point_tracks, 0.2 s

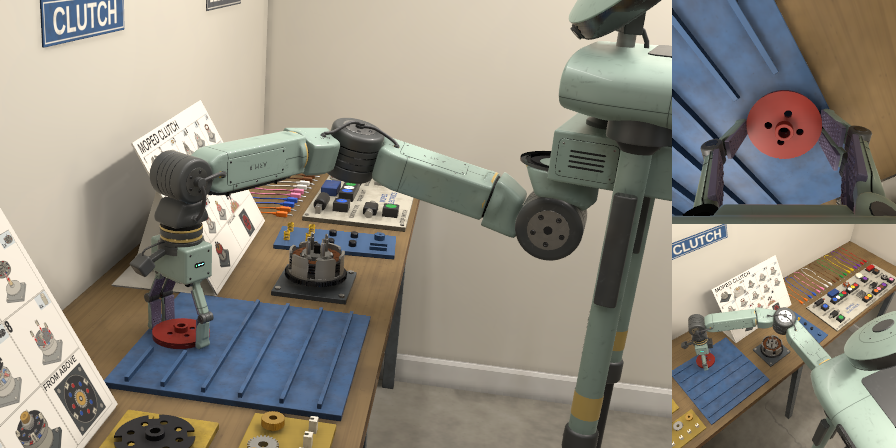R -240 163 1290, -6 94 32, -75 -26 61, 87. Base. Camera 1426, 6 -94 -32
0: (180.4, 255.9, 1.251)
1: (202.9, 339.8, 1.257)
2: (159.2, 316.7, 1.322)
base: (0.000, 0.000, 0.000)

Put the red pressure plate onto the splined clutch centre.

0: (182.0, 248.6, 1.250)
1: (203.5, 332.0, 1.257)
2: (161.6, 310.4, 1.320)
